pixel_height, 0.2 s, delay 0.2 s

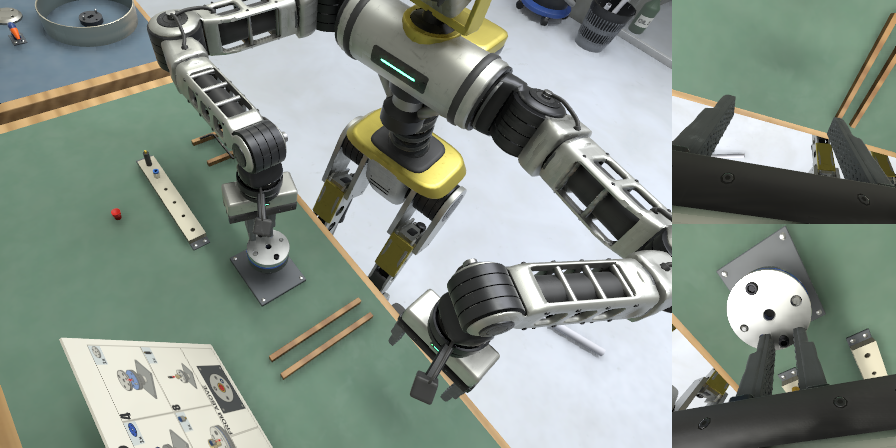R -46 651 436, 0 100 -1, -93 0 -36, 20. L 203 584 190, 0 100 0, -67 0 74, 90. Base. Camera 756, 11 81 58, 99 -14 0

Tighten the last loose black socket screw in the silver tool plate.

R259230105500500500480 L422363172
